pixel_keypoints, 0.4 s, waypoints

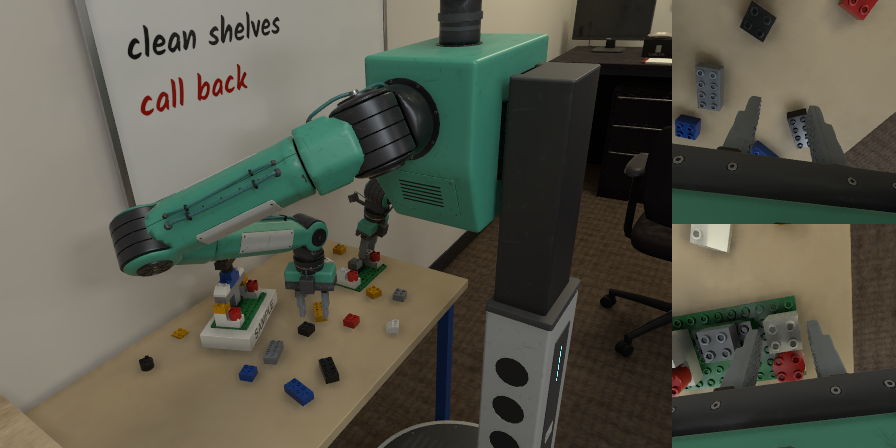R 94 81 1597, -15 83 54, 55 -39 74, 44. L -51 205 1218, 6 90 44, 98 2 -18, 44. Base. Camera 817, -6 -90 -43

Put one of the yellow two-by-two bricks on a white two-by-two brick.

R518466519509525513522510518 L473563500 B500500500
